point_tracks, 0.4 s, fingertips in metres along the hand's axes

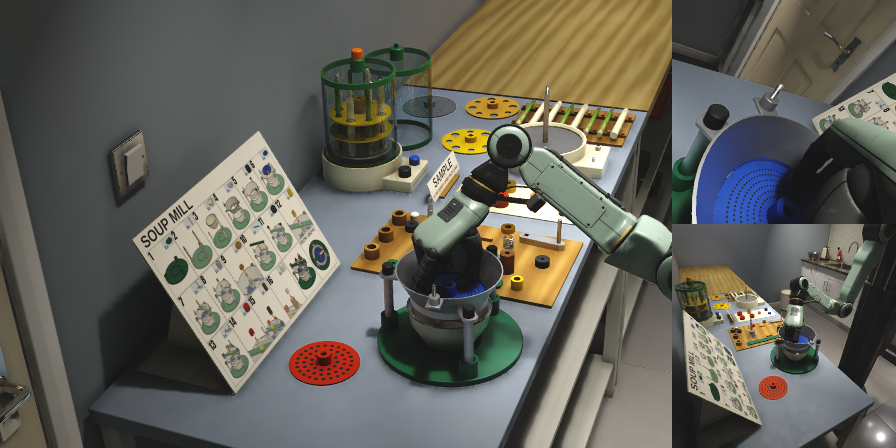R 183 113 1729, 3 88 47, -91 23 -36, 10, tips 23 35 129, 24 75 131, 8 54 75, -14 51 68. Base. Camera 1059, -6 -87 -49
0: (447.0, 227.2, 1.673)
1: (453.6, 288.8, 1.734)
2: (438.0, 293.3, 1.724)
3 thumb: (0.023, 0.035, 0.129)
4 index: (0.024, 0.075, 0.131)
5 middle: (0.008, 0.054, 0.075)
6 ring: (-0.014, 0.051, 0.068)
base: (0.000, 0.000, 0.000)

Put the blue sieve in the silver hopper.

0: (447.0, 211.8, 1.661)
1: (454.8, 274.0, 1.724)
2: (436.5, 279.1, 1.712)
3 thumb: (0.023, 0.030, 0.129)
4 index: (0.024, 0.078, 0.130)
6 ring: (-0.014, 0.051, 0.067)
